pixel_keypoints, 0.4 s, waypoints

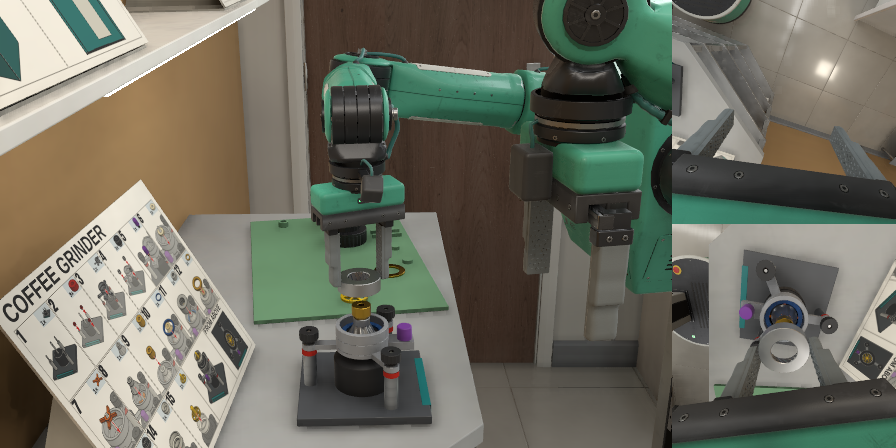R 30 63 1027, 3 94 35, -94 14 -31, 55. L 178 49 608, 3 94 34, 13 33 -93, 110. Camera 1457, -3 -94 -34

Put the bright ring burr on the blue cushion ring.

R523457490548582489501594492 L738366501
